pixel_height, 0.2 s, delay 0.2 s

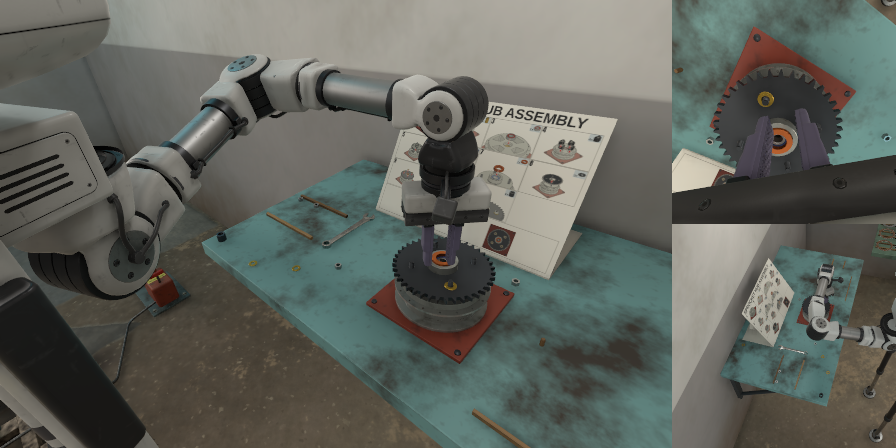R 127 361 440, 0 100 0, -100 0 3, 24. Base. Camera 500, -5 55 83, 100 9 0

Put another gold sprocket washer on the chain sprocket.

R379243129500500500507 B500500500
